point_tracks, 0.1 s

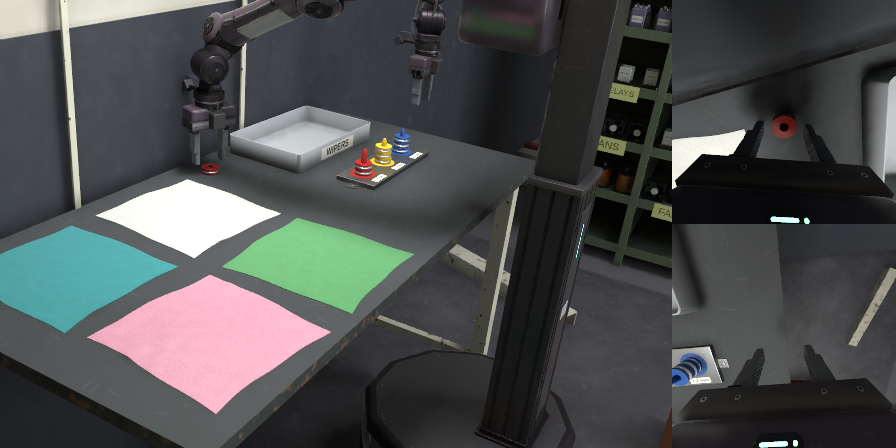R 233 -345 2123, -8 90 42, 51 -33 79, 56. L -289 -154 1761, -8 90 43, 78 -21 59, 56. Base. Camera 671, 8 -90 -43
0: (425.5, 53.4, 2.072)
1: (414.0, 99.8, 2.092)
2: (425.8, 94.3, 2.153)
10: (208.3, 104.3, 1.710)
11: (222.5, 152.7, 1.784)
12: (193.1, 158.1, 1.739)
base: (0.000, 0.000, 0.000)

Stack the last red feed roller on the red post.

0: (425.5, 53.4, 2.072)
1: (414.0, 99.8, 2.093)
2: (425.8, 94.3, 2.153)
10: (208.7, 106.4, 1.712)
11: (222.8, 154.7, 1.785)
12: (193.4, 160.2, 1.740)
